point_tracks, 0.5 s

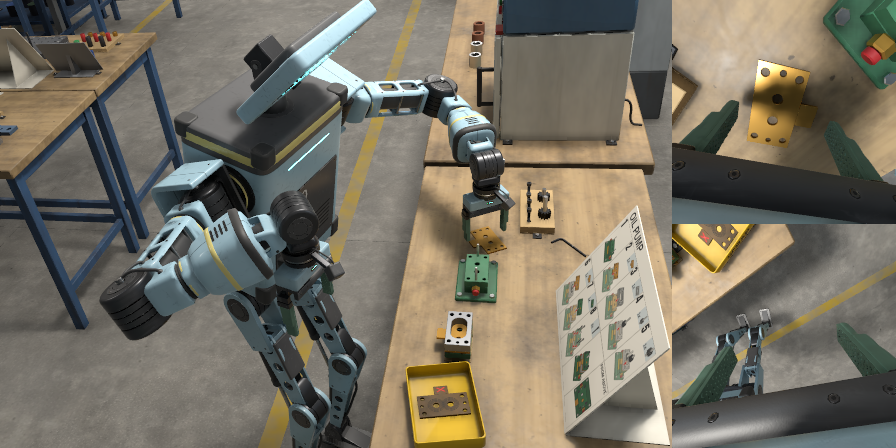R -47 155 1285, 11 80 59, -52 55 -65, 110. L 400 18 1863, 11 80 58, -95 26 -18, 95. Base. Camera 1196, -11 -80 -59
0: (300.6, 256.9, 1.214)
1: (328.1, 285.4, 1.328)
2: (290.1, 330.0, 1.243)
10: (485.0, 192.6, 1.793)
11: (464.6, 235.3, 1.853)
12: (503.6, 224.3, 1.874)
base: (0.000, 0.000, 0.000)

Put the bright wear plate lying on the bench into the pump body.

0: (300.8, 257.0, 1.214)
1: (328.2, 285.4, 1.328)
2: (290.3, 330.0, 1.243)
10: (484.0, 199.8, 1.809)
11: (464.1, 242.0, 1.869)
12: (502.9, 230.7, 1.888)
